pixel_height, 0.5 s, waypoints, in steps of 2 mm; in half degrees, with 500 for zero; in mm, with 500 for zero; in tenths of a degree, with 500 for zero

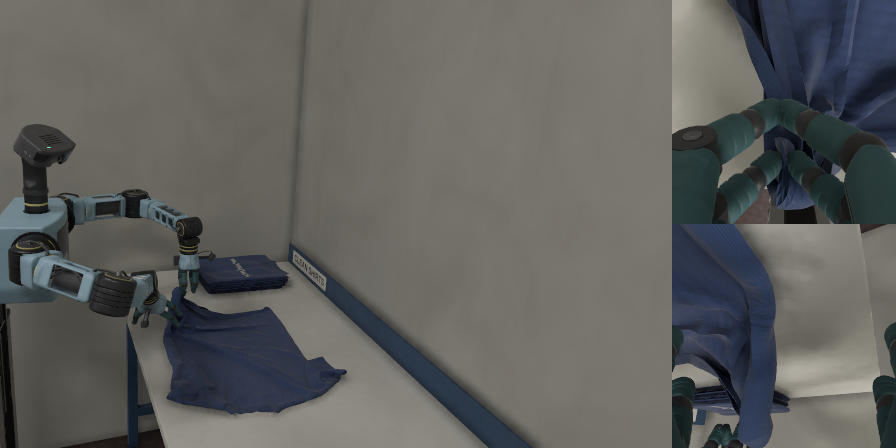R -495 845 1722, -1 79 62, -100 0 -2, 112, tips 18 -66 131, 19 66 131, -19 66 131, -19 -67 131. L -436 809 1880, 0 100 0, 41 0 -91, 0, tips 19 2 131, 19 -7 132, -19 -8 132, -19 8 133. Base. Camera 1750, 2 27 96, 100 -9 0

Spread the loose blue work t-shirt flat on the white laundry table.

R154318453i500500500m500499500r500500500 L186289472500541500501t500473482i500540469m500540469r500459469 B500500500
